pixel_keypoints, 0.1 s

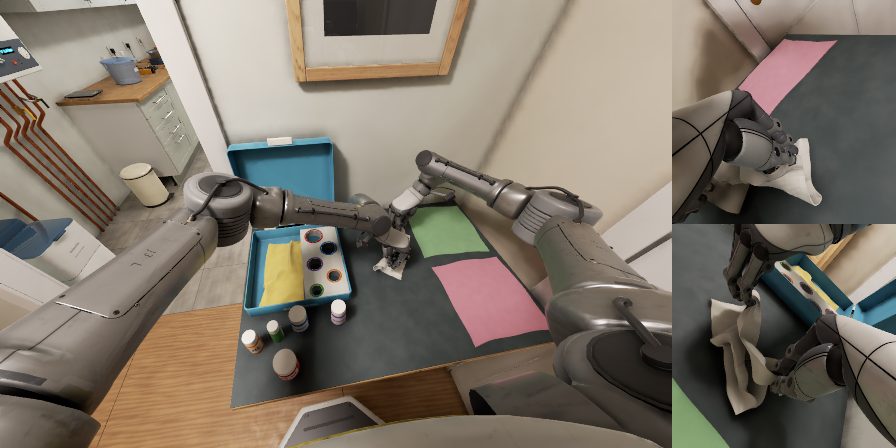R 232 10 828, -2 70 72, -91 28 -30, 0, tips 17 43 135, 26 55 136, 6 56 136, -11 52 132. L 179 126 722, 1 69 72, -99 -9 10, 0, tips 18 -49 135, 26 -57 136, 6 -58 136, -11 -51 132. Base. Head -12 46. Camera 661, 0 -69 -72

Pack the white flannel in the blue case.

R569466499t504526489i495485494m500492495r500501500 L561521499t503477490i497515494m500509496 B500500500
